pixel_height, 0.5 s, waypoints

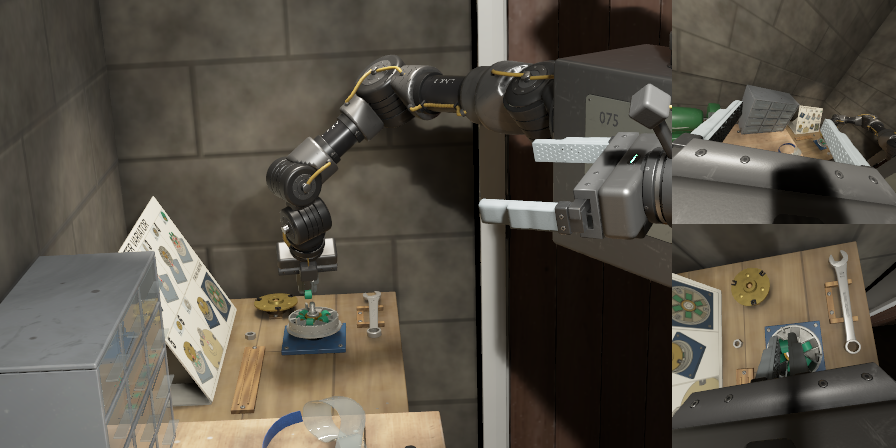R -97 751 1940, -5 83 56, 100 0 10, 13. L 154 269 932, -83 7 56, 53 -22 82, 110. Base. Camera 865, -2 31 95, 100 6 0

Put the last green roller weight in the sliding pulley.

R313292088500522500487 L521179596 B500500500
